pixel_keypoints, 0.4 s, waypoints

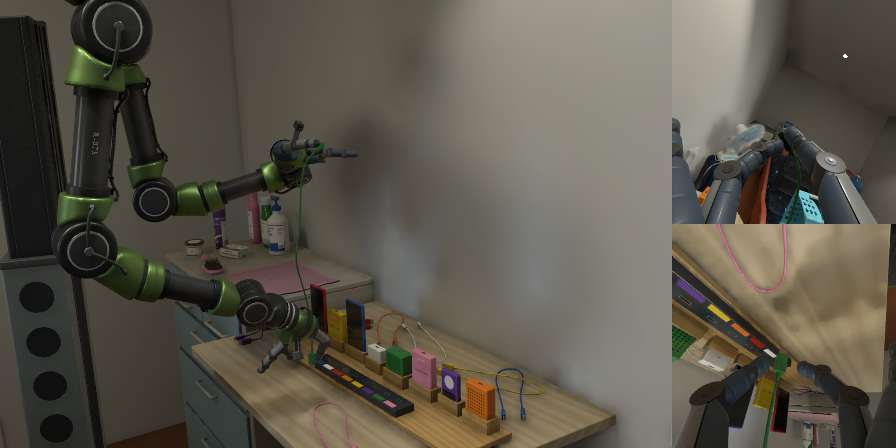R -63 295 1602, 17 69 70, -97 24 0, 68, tips 0 -23 146, 12 103 128, -12 21 147. L -42 -170 1572, 54 -9 -84, -83 -22 -51, 46, tips 0 9 152, 12 -103 129, -12 -6 145. Base. Camera 748, -5 -97 -23

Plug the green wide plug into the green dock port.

R456652502490687503453704505t500501499i500500500m500500500 L453396500470376503490387498t500491497i500499500m500510495 B500500500
